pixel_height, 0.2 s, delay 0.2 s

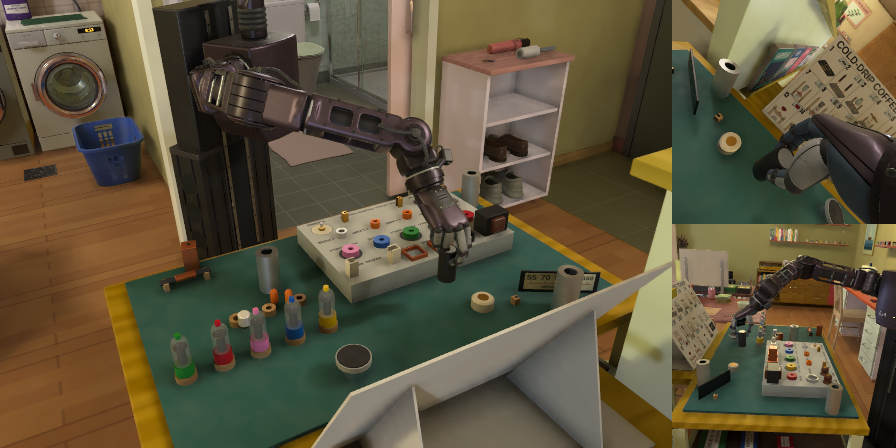R 171 511 801, 0 100 0, 53 0 -85, 24, tips 13 21 104, 20 58 105, 5 59 105, -8 34 51, -18 33 46. Base. Camera 640, -2 49 87, 100 4 0

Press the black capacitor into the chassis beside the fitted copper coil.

R457208183500500500487t500504499i499497500m500497499r500501497l500501498
